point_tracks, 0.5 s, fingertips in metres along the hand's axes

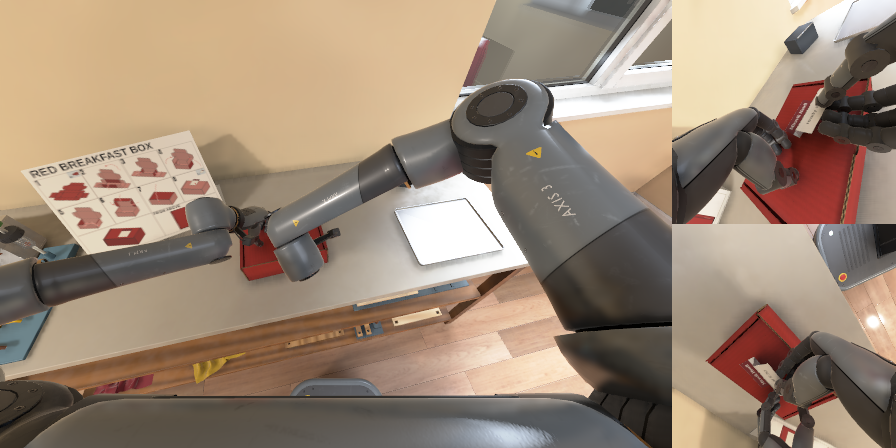R -126 43 646, -42 -51 75, 6 81 59, 0, tips 18 42 121, 24 57 125, 6 56 123, -13 52 121. L -211 36 701, 0 62 78, -41 71 -57, 30, tips 17 -23 124, 26 -69 124, 6 -70 124, -15 -70 121. Base. Head 0 52. Camera 669, 0 -62 -79
0: (303.1, 267.4, 0.556)
1: (288.3, 235.9, 0.640)
2: (289.5, 241.5, 0.652)
3 thumb: (0.018, 0.042, 0.121)
4 index: (0.024, 0.057, 0.125)
5 middle: (0.006, 0.056, 0.123)
6 ring: (-0.013, 0.052, 0.121)
10: (253.0, 208.0, 0.607)
11: (258.8, 241.5, 0.686)
12: (268.6, 229.0, 0.715)
13 thumb: (0.017, -0.023, 0.124)
14 index: (0.026, -0.069, 0.124)
15 middle: (0.006, -0.070, 0.124)
16 ring: (-0.015, -0.070, 0.121)
base: (0.000, 0.000, 0.000)
head: (-0.002, 0.907)

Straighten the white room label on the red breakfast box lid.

0: (301.6, 253.9, 0.553)
1: (288.4, 231.9, 0.651)
2: (290.1, 241.0, 0.661)
3 thumb: (0.018, 0.037, 0.121)
4 index: (0.026, 0.065, 0.124)
5 middle: (0.006, 0.060, 0.124)
6 ring: (-0.013, 0.056, 0.121)
10: (253.2, 208.7, 0.609)
11: (258.7, 242.1, 0.689)
12: (268.5, 229.7, 0.717)
13 thumb: (0.017, -0.024, 0.124)
14 index: (0.026, -0.070, 0.125)
16 ring: (-0.014, -0.070, 0.121)
base: (0.000, 0.000, 0.001)
